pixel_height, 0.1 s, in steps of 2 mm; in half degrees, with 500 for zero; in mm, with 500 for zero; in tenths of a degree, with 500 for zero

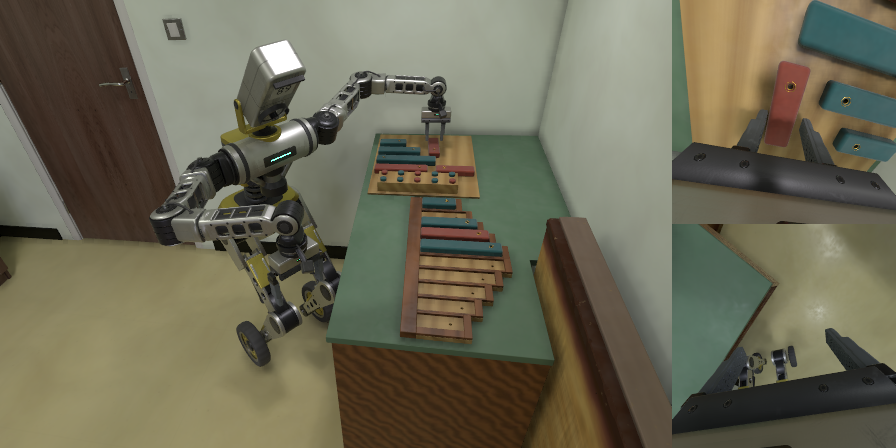R -141 753 763, 0 100 0, -77 0 -64, 110. L 342 806 1632, 0 100 0, -99 0 14, 46. Base. Camera 1652, -4 60 80, 100 7 0

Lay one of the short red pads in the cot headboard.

R299287449 L433140416499499499511 B500500500
